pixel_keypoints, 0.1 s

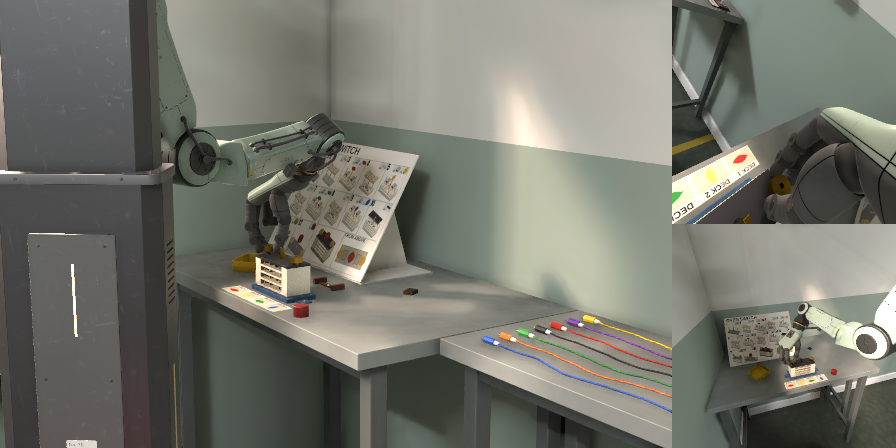R -139 41 2199, 1 98 20, -84 -10 54, 21, tips 20 34 149, 31 73 151, 8 75 151, -13 48 80. Base. Camera 545, 0 -98 -19

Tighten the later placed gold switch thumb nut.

R431443501439528503427527497t499507499i499497499m500498499r500500499 B500500500
